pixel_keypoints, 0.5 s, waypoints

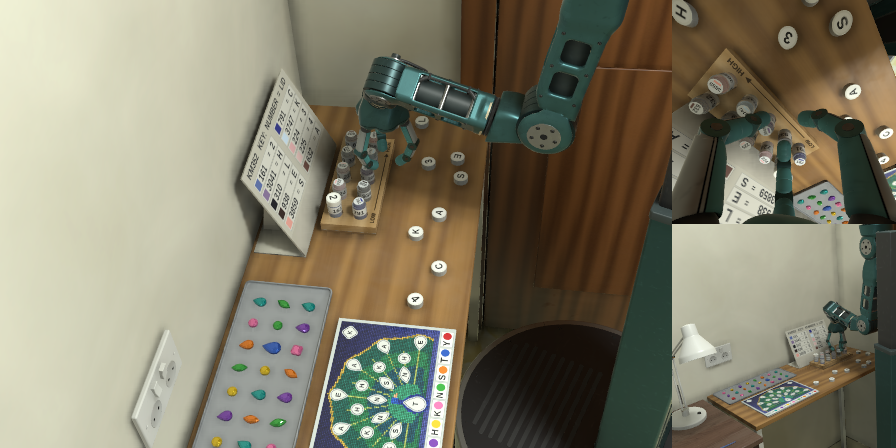R 92 -128 1688, 9 67 73, 16 72 -68, 39, tips 0 -27 152, 24 14 152, -24 14 152. Base. Camera 1258, -9 -67 -74

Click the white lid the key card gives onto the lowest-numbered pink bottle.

R579300522585361518575387523t500500500i500500500m500500500
